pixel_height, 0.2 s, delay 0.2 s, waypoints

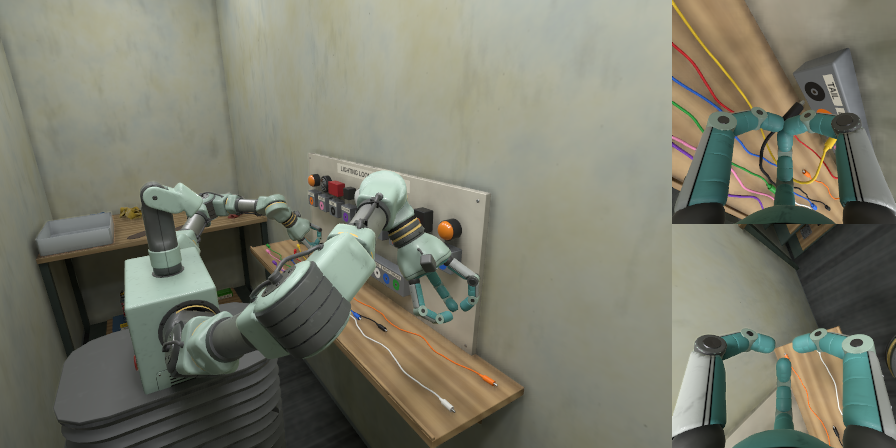R 197 356 566, 50 81 -30, -69 59 42, 23, tips 0 -19 133, 17 9 133, -17 9 132. L -94 533 1351, 56 77 31, 67 -64 37, 2, tips 0 8 130, 10 -3 132, -8 -3 132. Base. Camera 640, -1 31 95, 100 4 0

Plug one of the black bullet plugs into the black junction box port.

R456312284500499500501t500500500i500501500m499501500 L319245104500504499498t500499499i492502496m508503495 B500500500
